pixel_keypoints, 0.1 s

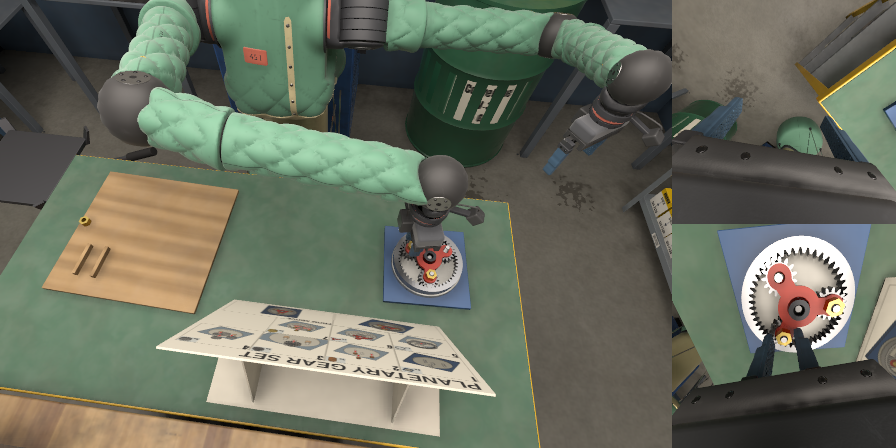R 161 41 769, -2 51 86, 7 86 -51, 28. L 512 -144 807, -2 50 87, -88 40 -25, 110. Camera 746, 2 -50 -86

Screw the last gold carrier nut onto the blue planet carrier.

R589482500575522491577534510 L767339500
